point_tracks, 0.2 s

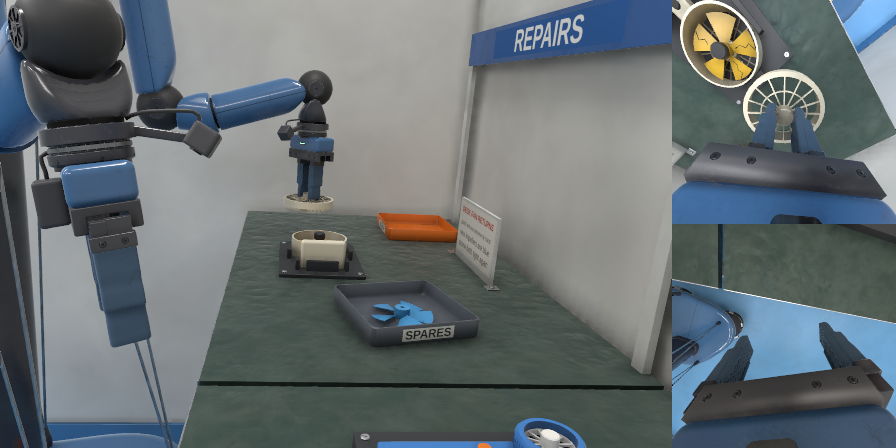R -179 71 455, 10 98 19, 46 12 -88, 94. L -60 -71 1206, -7 97 23, -68 -21 70, 25. Base. Camera 335, 7 -97 -24
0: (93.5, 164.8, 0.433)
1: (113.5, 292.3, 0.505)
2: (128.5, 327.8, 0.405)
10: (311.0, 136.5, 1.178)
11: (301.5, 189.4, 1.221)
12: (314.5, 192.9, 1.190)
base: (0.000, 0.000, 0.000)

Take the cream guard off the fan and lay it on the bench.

0: (93.4, 164.8, 0.433)
1: (113.5, 292.3, 0.505)
2: (128.4, 327.9, 0.405)
10: (308.3, 144.8, 1.202)
11: (304.0, 197.2, 1.240)
12: (306.9, 199.1, 1.222)
